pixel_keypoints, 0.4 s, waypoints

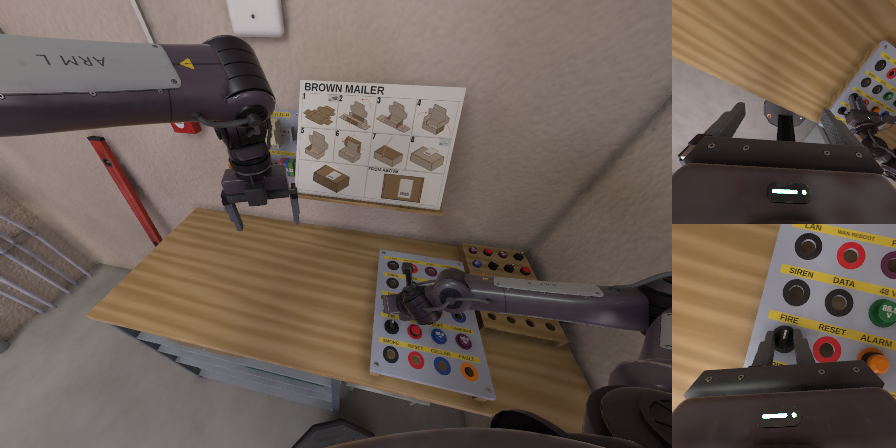R 178 238 694, -6 29 96, 99 -9 9, 26. L -147 -6 486, 0 72 69, 98 -12 13, 110. Base. Camera 732, 0 -72 -69

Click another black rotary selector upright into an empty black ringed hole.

R570616500546614499565610501 L418421500 B500500500
